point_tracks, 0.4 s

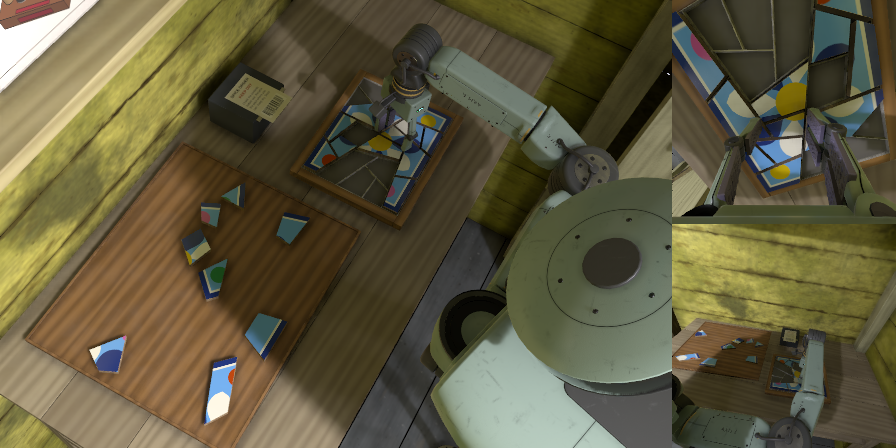R 123 -189 1508, -8 48 87, -62 -71 34, 57. Base. Camera 1267, 9 -48 -87
0: (404.7, 93.9, 1.403)
1: (407.3, 143.7, 1.495)
2: (383.1, 118.5, 1.521)
base: (0.000, 0.000, 0.000)

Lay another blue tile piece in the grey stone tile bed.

0: (381.3, 105.7, 1.362)
1: (386.2, 157.6, 1.453)
2: (360.3, 128.6, 1.481)
